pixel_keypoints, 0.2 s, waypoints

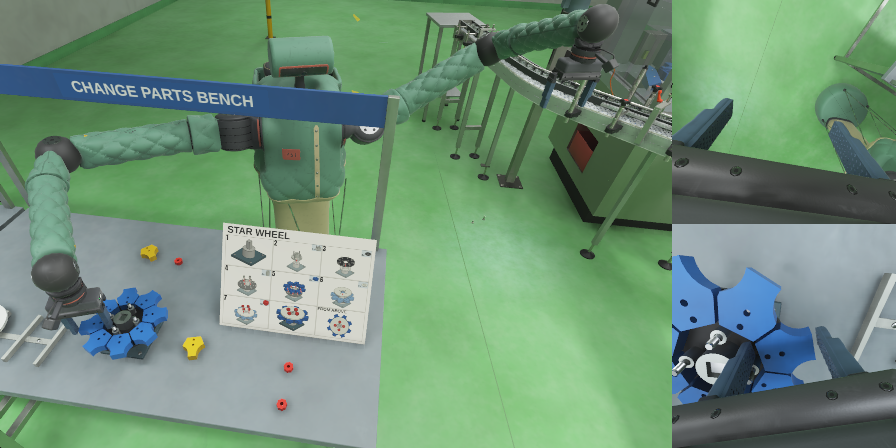R -634 265 1009, -3 75 66, -97 13 -20, 70. L 656 -351 1121, -3 75 66, -99 7 -12, 110. Base. Camera 970, 3 -75 -66

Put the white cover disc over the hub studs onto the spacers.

R236603492274642493236652493 L743254500 B500500500
